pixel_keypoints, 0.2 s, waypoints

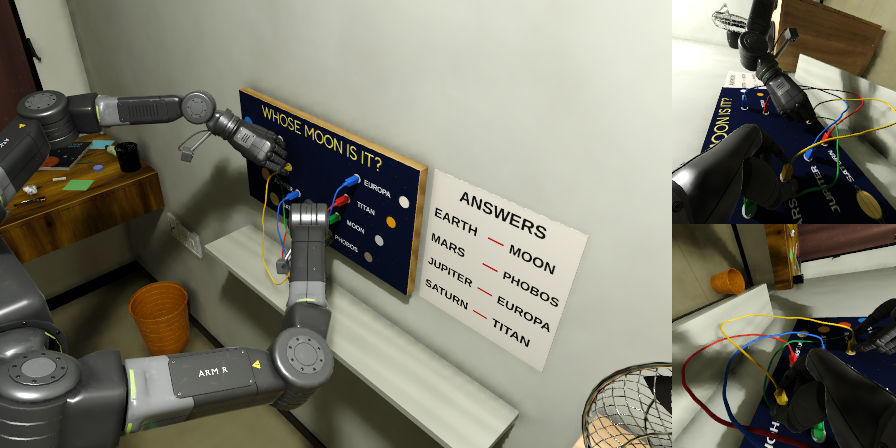R -35 28 1195, 49 32 81, -70 -40 59, 14, tips 15 26 125, 15 66 125, 6 44 71, -10 41 64, -22 40 58. L -133 -129 1211, 51 34 79, -67 -42 61, 14, tips 15 -26 124, 15 -67 125, 6 -44 71, -10 -41 64, -22 -40 57. Base. Camera 1695, 0 -82 -57

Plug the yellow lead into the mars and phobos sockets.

R441503472476533476468525473t500501500i500500500m500500501r500500501l500500501 L390386481422418481429424484t500498500i500501500m500500501r500500501l500500501
